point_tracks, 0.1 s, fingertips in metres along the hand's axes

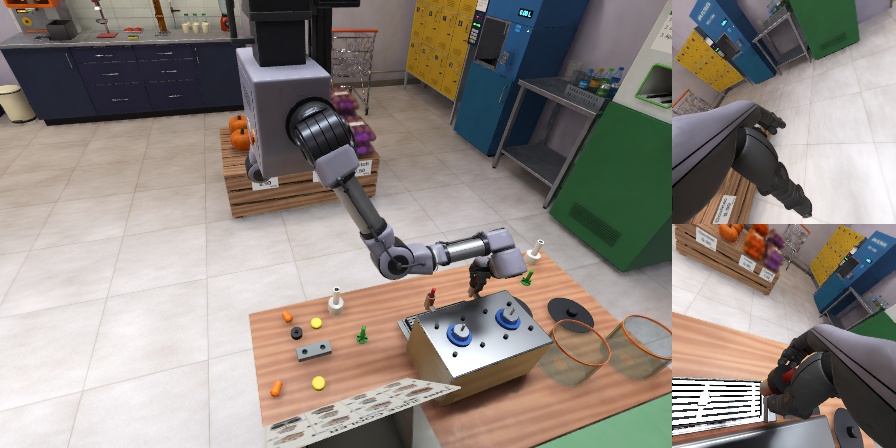R 459 191 1103, -3 77 63, 17 -62 77, 43, tips 15 18 125, 23 76 126, 5 75 126, -11 40 66, -27 38 59. L 50 -268 1487, -3 77 64, -65 48 -60, 96, tips 15 12 123, 26 -105 124, 5 -106 125, -16 -106 122, -40 -102 103. Base. Camera 1038, 3 -77 -64
0: (486.5, 255.1, 1.027)
1: (476.5, 288.7, 1.079)
2: (473.6, 274.2, 1.127)
3 thumb: (0.015, 0.018, 0.125)
4 index: (0.023, 0.076, 0.126)
5 middle: (0.005, 0.075, 0.126)
6 ring: (-0.011, 0.040, 0.066)
7 little: (-0.027, 0.038, 0.059)
10: (347.8, 137.1, 1.410)
11: (337.9, 167.3, 1.452)
12: (354.4, 157.7, 1.521)
13 thumb: (0.015, 0.012, 0.123)
14 index: (0.026, -0.105, 0.124)
15 middle: (0.005, -0.106, 0.125)
16 ring: (-0.016, -0.106, 0.122)
17 little: (-0.040, -0.102, 0.103)
base: (0.000, 0.000, 0.000)

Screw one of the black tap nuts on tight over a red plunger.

0: (487.2, 255.1, 1.024)
1: (481.5, 288.3, 1.078)
2: (469.7, 274.1, 1.124)
7 little: (-0.027, 0.037, 0.059)
10: (347.8, 137.1, 1.410)
11: (337.9, 167.3, 1.452)
12: (354.4, 157.6, 1.521)
